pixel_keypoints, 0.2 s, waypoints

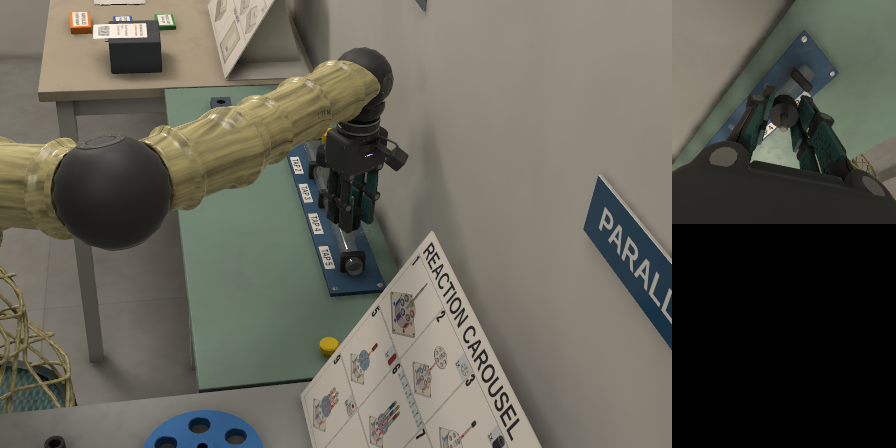R 23 -20 1391, -6 81 58, -78 32 -54, 31. Camera 881, 7 -81 -58

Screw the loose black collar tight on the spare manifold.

R519381500523472499504487501
